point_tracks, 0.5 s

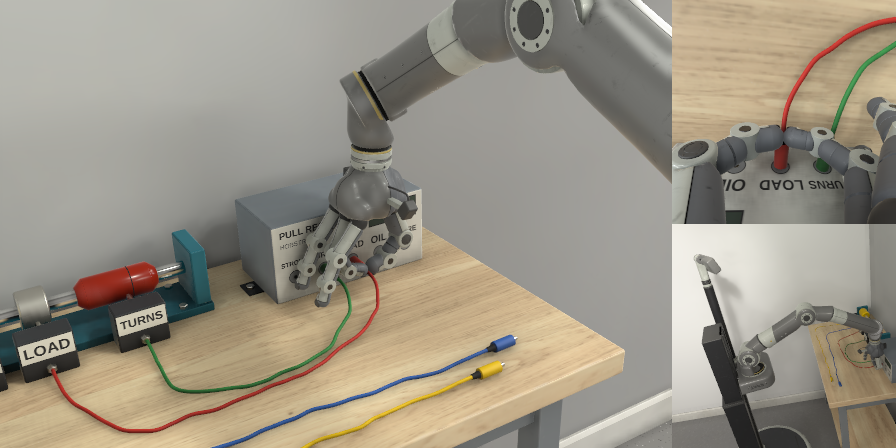R 47 74 1235, -2 91 41, -86 19 -47, 0, tips 0 -13 158, 30 95 176, 0 10 161, -30 95 176. Camera 624, -5 -91 -42
0: (368.3, 198.9, 1.186)
1: (370.8, 269.5, 1.240)
2: (359.9, 272.4, 1.230)
3: (0.000, -0.013, 0.158)
4: (0.030, 0.095, 0.176)
5: (0.000, 0.010, 0.161)
6: (-0.030, 0.095, 0.176)

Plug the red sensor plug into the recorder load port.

0: (364.5, 193.7, 1.194)
1: (366.5, 263.7, 1.249)
2: (355.7, 266.5, 1.240)
3: (0.000, 0.010, 0.142)
5: (0.000, -0.023, 0.134)
